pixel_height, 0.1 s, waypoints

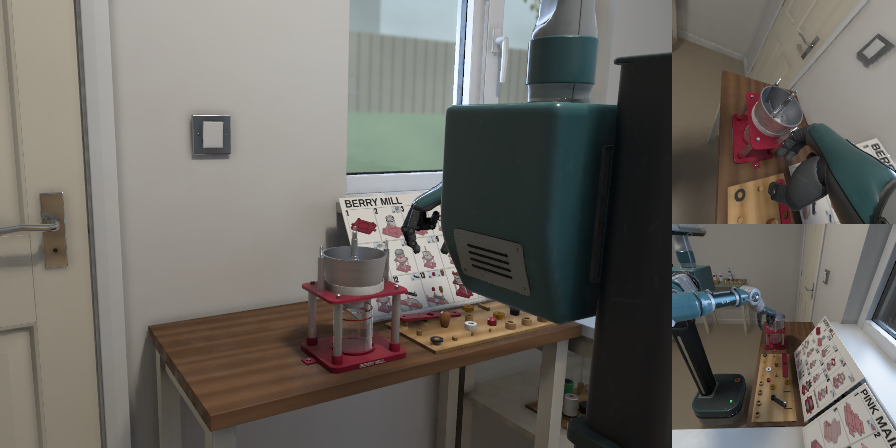R 187 235 1083, 0 100 -1, -99 0 14, 38, tips 15 20 125, 23 73 125, 6 73 126, -10 40 66, -21 39 59. Base. Camera 445, 0 18 98, 100 -2 0

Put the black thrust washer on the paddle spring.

R438304091497500499501t500499500r500500500l500500500 B500501500
